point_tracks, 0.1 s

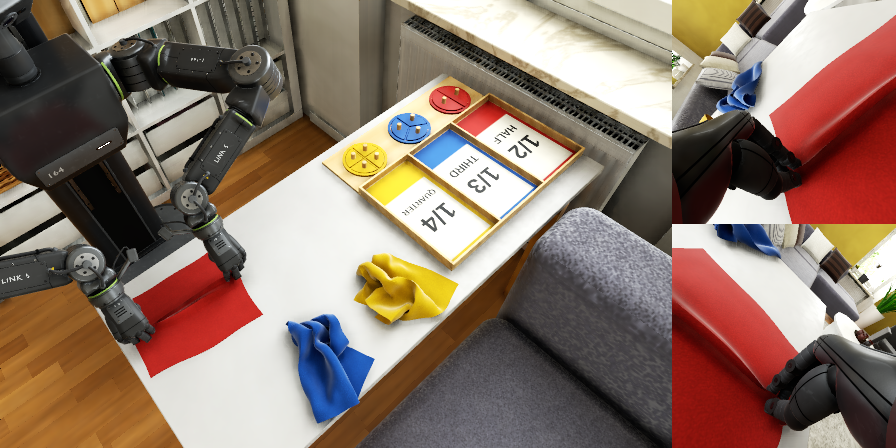R -385 226 986, 6 59 80, 64 59 -49, 0, tips 13 23 104, 20 36 103, 5 35 103, -8 36 47, -18 35 42. L -232 115 1054, 7 60 80, -64 -59 49, 0, tips 13 -27 105, 21 -38 104, 4 -39 105, -8 -36 47, -18 -35 43. Base. Camera 926, -5 -58 -81
0: (123.4, 306.5, 0.889)
1: (145.6, 329.5, 0.990)
2: (150.0, 336.3, 0.981)
3: (0.013, 0.023, 0.104)
4: (0.020, 0.036, 0.103)
5: (0.005, 0.035, 0.103)
6: (-0.008, 0.036, 0.047)
7: (-0.018, 0.035, 0.042)
10: (215.1, 244.8, 0.958)
11: (227.2, 272.4, 1.059)
12: (232.1, 278.2, 1.049)
13: (0.013, -0.027, 0.105)
14: (0.021, -0.038, 0.104)
15: (0.004, -0.039, 0.105)
16: (-0.008, -0.036, 0.047)
17: (-0.018, -0.035, 0.043)
base: (0.000, 0.000, 0.000)

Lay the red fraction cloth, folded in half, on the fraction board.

0: (123.3, 307.0, 0.889)
1: (145.5, 330.0, 0.991)
2: (149.9, 336.8, 0.981)
3: (0.014, 0.042, 0.098)
4: (0.016, 0.029, 0.100)
5: (0.003, 0.029, 0.100)
6: (-0.009, 0.035, 0.048)
10: (215.3, 245.0, 0.957)
11: (227.4, 272.5, 1.058)
12: (232.3, 278.4, 1.048)
13: (0.014, -0.049, 0.096)
14: (0.016, -0.029, 0.100)
15: (0.004, -0.030, 0.100)
